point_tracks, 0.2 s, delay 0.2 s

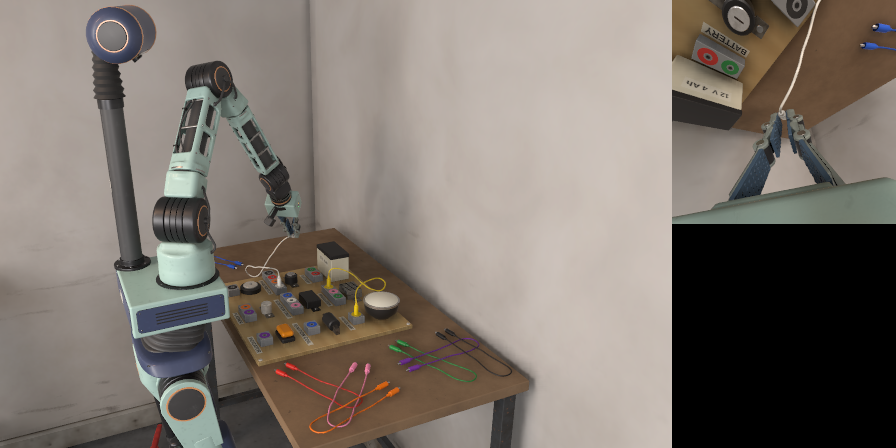R -138 24 2037, 14 56 81, -97 -7 22, 10. Base. Camera 873, -1 -94 -35
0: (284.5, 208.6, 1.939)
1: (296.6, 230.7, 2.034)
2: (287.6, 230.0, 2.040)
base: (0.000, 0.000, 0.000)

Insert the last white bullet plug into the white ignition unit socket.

0: (284.8, 204.6, 1.912)
1: (295.1, 231.5, 1.995)
2: (289.1, 231.0, 2.001)
